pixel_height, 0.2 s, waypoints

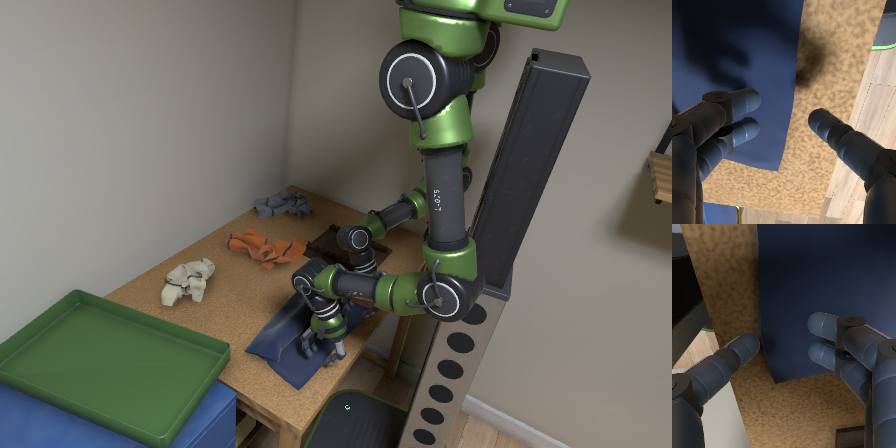R 177 890 981, -7 100 4, -86 -8 50, 34, tips 0 -26 145, 12 25 147, -12 25 147. L 74 891 799, -7 100 5, 86 8 -49, 34, tips 0 26 146, 12 -25 147, -12 -25 147. Base. Camera 939, 7 52 85, 99 -13 0

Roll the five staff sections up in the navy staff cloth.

R357310043499500499501t500500500i500500500m500500500 L320355043499500499500t500500500i500500499m500500499 B500500500
